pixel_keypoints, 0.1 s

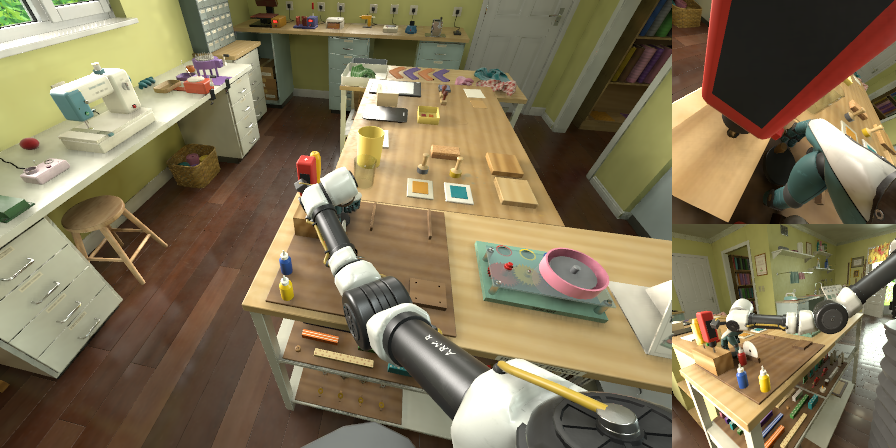R 14 -18 879, 0 73 69, 19 -67 72, 76, tips 15 1 125, 24 92 126, 7 92 126, -10 40 66, -22 39 59. Base. Head -23 42. Camera 617, 0 -73 -69

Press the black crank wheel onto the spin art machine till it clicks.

R504441500501508496506474503t500500500i500500500m499500500r500500500l500500500
